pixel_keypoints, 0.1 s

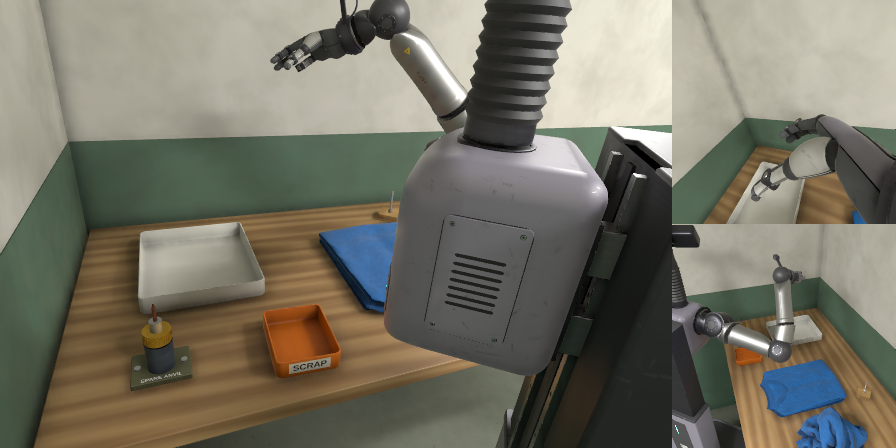R -95 -291 775, -81 57 -10, -36 -37 85, 67, tips 13 -2 104, 20 77 106, 5 80 105, -8 34 56. Base. Camera 526, 7 -90 -43

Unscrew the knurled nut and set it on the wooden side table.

R484231457433297481430292482t500503501i500499501m500497501r500500500 B500500500
